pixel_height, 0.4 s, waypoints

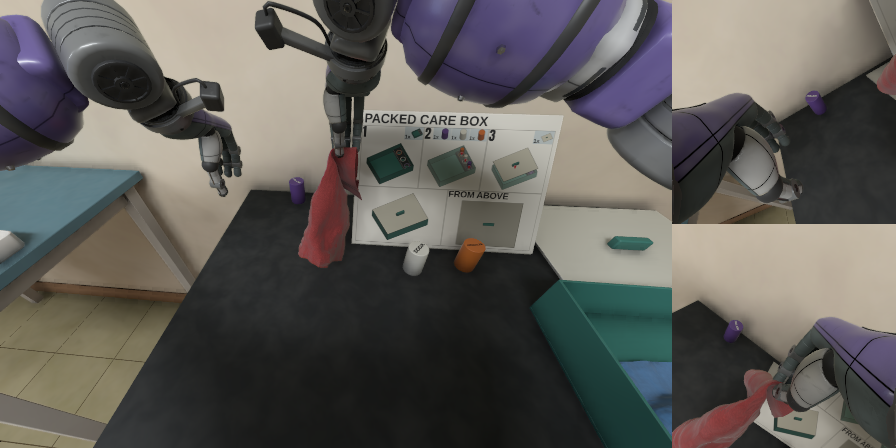R 6 176 381, 0 100 0, -1 0 100, 0, tips 15 40 123, 20 53 125, 4 51 124, -12 48 122. L -189 229 369, 0 100 0, 0 0 -100, 45, tips 14 -17 124, 21 -77 126, 4 -76 125, -13 -77 122. Base. Head 0 42. Camera 442, 0 67 74, 100 0 0

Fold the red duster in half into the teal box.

R339147266500500500500t502515494i500491497m501498499r500500500 L227178213500500500500t500500500i500500500m500501500r500500500 B500500500 E500499
